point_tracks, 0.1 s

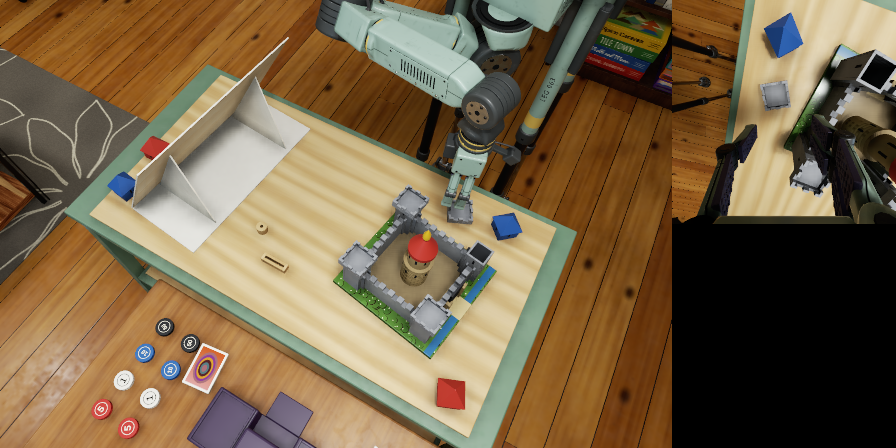R 244 -78 998, 0 47 88, -26 85 -46, 67. Base. Camera 985, 0 -48 -88
0: (470.5, 148.3, 0.892)
1: (459.1, 167.2, 1.018)
2: (452.7, 202.4, 0.978)
base: (0.000, 0.000, 0.000)

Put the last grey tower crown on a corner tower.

0: (475.9, 158.7, 0.930)
1: (462.6, 175.4, 1.056)
2: (460.7, 210.4, 1.015)
